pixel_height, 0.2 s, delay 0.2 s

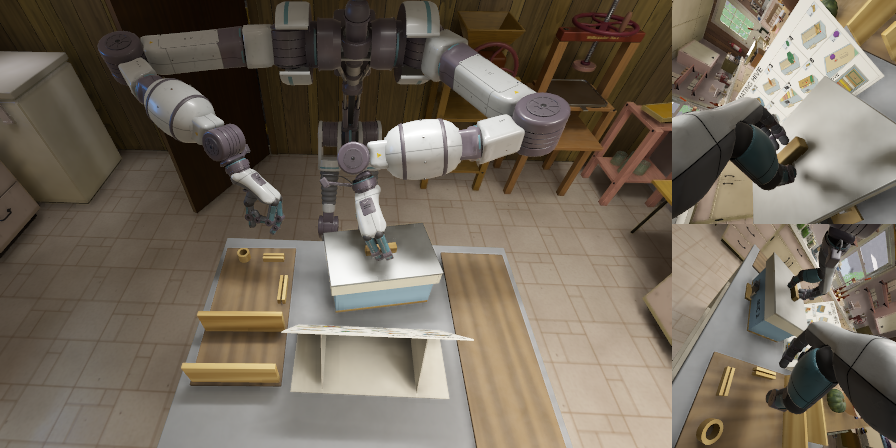R -214 755 692, -16 93 -33, 92 2 -38, 22, tips 30 23 154, 30 90 155, 8 42 102. L 119 762 626, 35 94 2, -13 3 99, 39, tips 21 -28 153, 30 -87 155, 6 -88 155. Base. Camera 954, 0 73 68, 100 0 0

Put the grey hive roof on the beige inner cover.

R261225199t500500500i501500500m500500500 L384234233500500500501t500500500i500500500m500500500
